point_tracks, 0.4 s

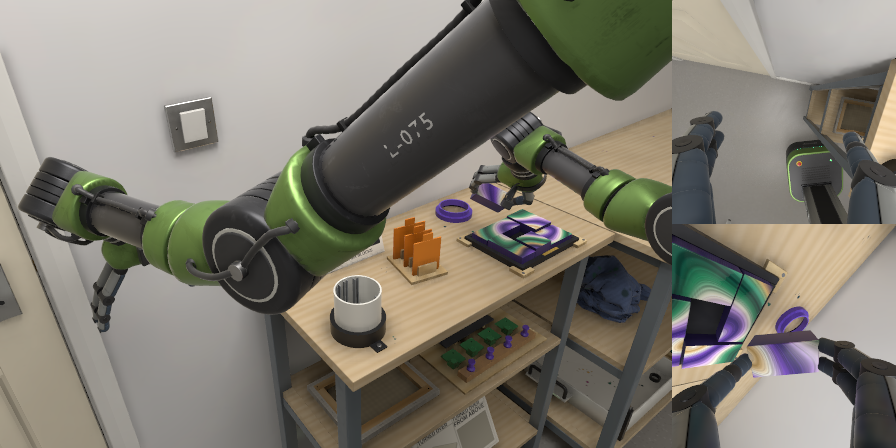R 356 -69 1117, -17 27 95, -89 -45 -3, 68, tips 0 -42 145, 12 42 147, -12 42 147. L -298 117 788, -6 79 61, 77 -35 53, 126, tips 0 75 145, 12 -74 147, -12 -74 147. Base. Camera 633, -3 -87 -50
0: (521.4, 173.3, 1.003)
1: (510.6, 201.3, 1.119)
2: (476.2, 183.8, 1.116)
3: (0.000, -0.042, 0.145)
4: (0.012, 0.042, 0.147)
5: (-0.012, 0.042, 0.147)
10: (133.1, 238.4, 0.715)
11: (189.7, 278.2, 0.827)
12: (99.8, 317.5, 0.749)
13: (0.000, 0.075, 0.145)
14: (0.012, -0.074, 0.147)
15: (-0.012, -0.074, 0.147)
base: (0.000, 0.000, 0.000)

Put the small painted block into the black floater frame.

0: (530.6, 159.6, 1.016)
1: (525.3, 193.2, 1.121)
2: (495.6, 197.7, 1.109)
3: (0.000, -0.017, 0.140)
4: (0.012, 0.021, 0.144)
5: (-0.012, 0.020, 0.143)
10: (133.2, 238.4, 0.715)
11: (189.8, 278.2, 0.827)
12: (99.9, 317.5, 0.749)
base: (0.000, 0.000, -0.001)
